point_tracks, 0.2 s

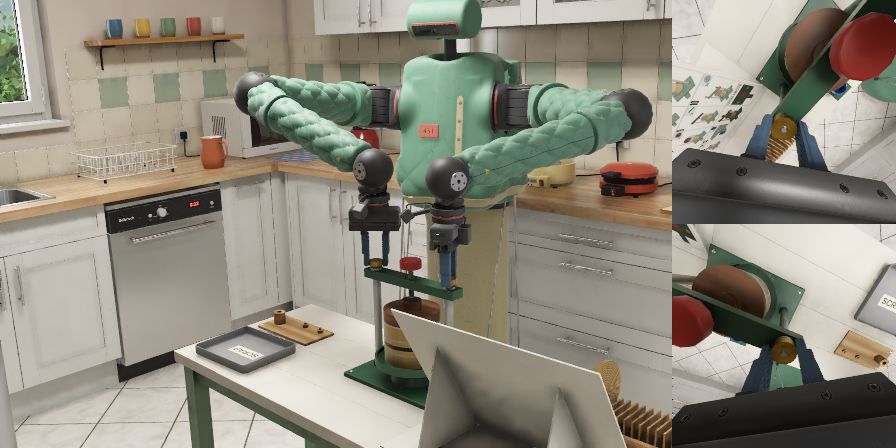R 90 81 1748, 4 97 24, -98 -1 19, 31. L 231 111 1595, 5 97 24, 39 -24 89, 31. Base. Camera 762, -5 -97 -24
0: (373.5, 207.1, 1.719)
1: (386.4, 259.3, 1.743)
2: (363.9, 259.0, 1.753)
10: (446.9, 220.4, 1.566)
11: (450.7, 273.5, 1.618)
12: (444.3, 281.0, 1.572)
base: (0.000, 0.000, 0.000)

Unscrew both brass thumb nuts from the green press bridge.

0: (372.8, 207.5, 1.718)
1: (383.0, 258.5, 1.752)
2: (366.4, 260.7, 1.742)
10: (447.1, 220.8, 1.567)
11: (445.6, 274.7, 1.615)
12: (449.7, 280.6, 1.577)
